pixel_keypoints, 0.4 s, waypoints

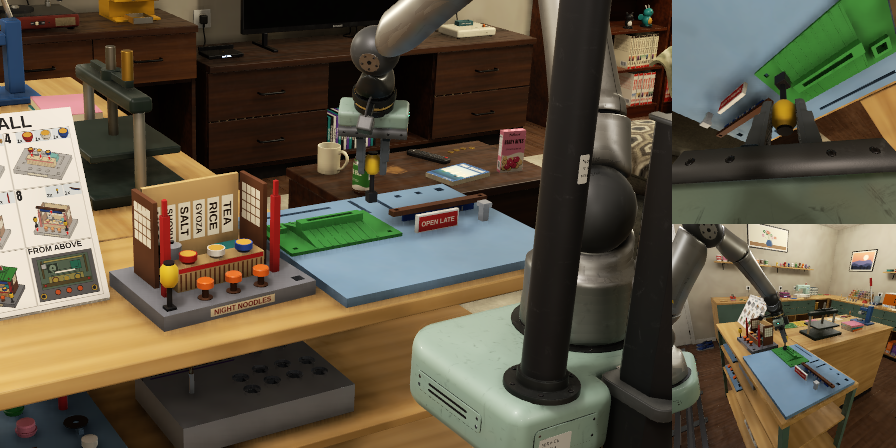R 61 -97 1827, 0 76 65, -100 -6 7, 24. Base. Camera 701, 4 -94 -35

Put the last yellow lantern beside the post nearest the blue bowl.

R493347431500441435479441432
